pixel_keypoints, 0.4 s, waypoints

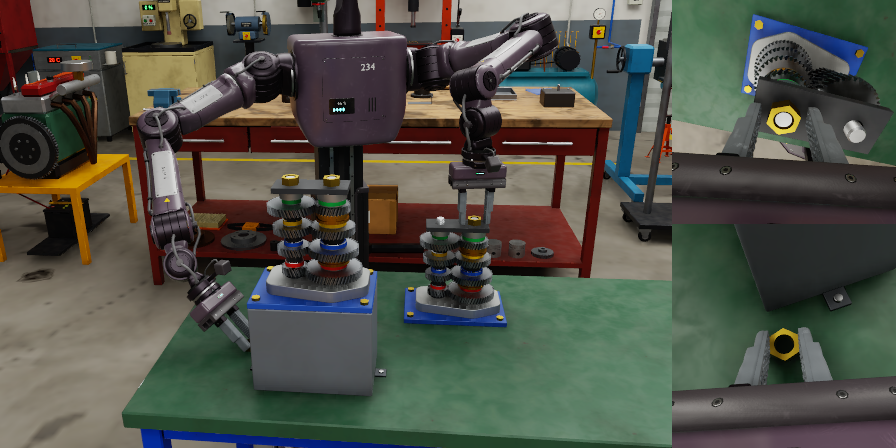R -179 239 1340, 67 74 0, -38 34 -86, 26. L 296 -13 1398, 2 93 36, -100 3 -3, 42. Base. Camera 719, -2 -93 -36

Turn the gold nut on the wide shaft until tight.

R374607500415669491410675508 L640409499630496483643483515 B500501500
